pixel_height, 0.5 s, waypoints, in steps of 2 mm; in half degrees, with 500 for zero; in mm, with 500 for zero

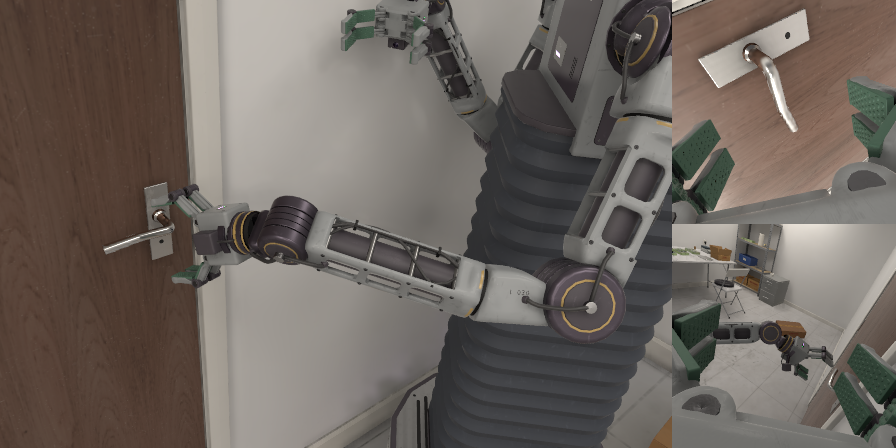R 89 256 984, -40 17 -90, -91 0 41, 112. L -220 532 784, -82 39 42, 27 91 -32, 112. Camera 1577, 4 53 85, 100 -7 0

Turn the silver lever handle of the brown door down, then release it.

R378042661500500500500 L170236522498501500500
